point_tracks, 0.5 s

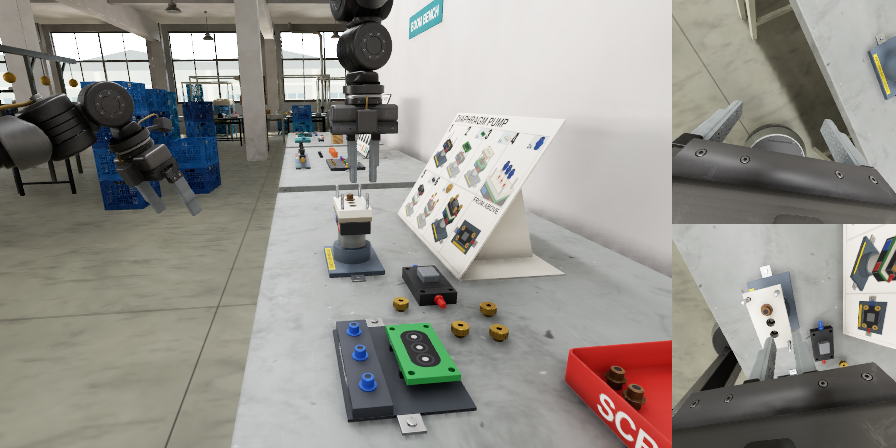R 48 -87 707, 2 96 29, 100 -4 9, 24. L -307 -33 759, 34 78 52, 80 5 -59, 110. Base. Camera 298, -2 -96 -29
0: (362.4, 104.1, 0.672)
1: (349.8, 174.7, 0.706)
2: (374.2, 173.9, 0.709)
10: (136.8, 150.9, 0.696)
11: (194.7, 206.8, 0.720)
12: (156.2, 205.2, 0.797)
base: (0.000, 0.000, 0.000)

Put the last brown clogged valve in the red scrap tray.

0: (348.4, 123.0, 0.716)
1: (337.3, 188.7, 0.749)
2: (360.3, 187.9, 0.753)
10: (136.8, 150.8, 0.696)
11: (194.7, 206.7, 0.720)
12: (156.2, 205.2, 0.797)
